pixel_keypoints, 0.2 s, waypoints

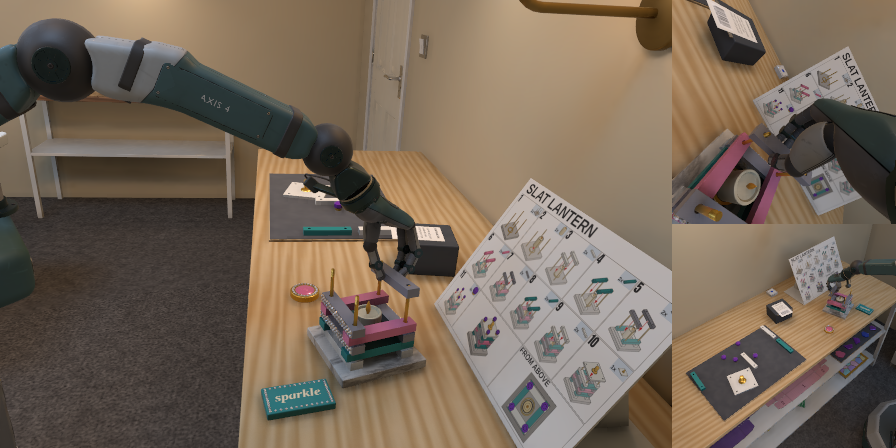R 89 77 870, 2 97 23, 91 -12 40, 17, tips 15 31 124, 21 63 125, 4 63 125. Base. Camera 545, 5 -92 -39

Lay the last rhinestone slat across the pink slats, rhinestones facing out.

R551484512546590515557587508t502516494i499489497m500494497 B500500500
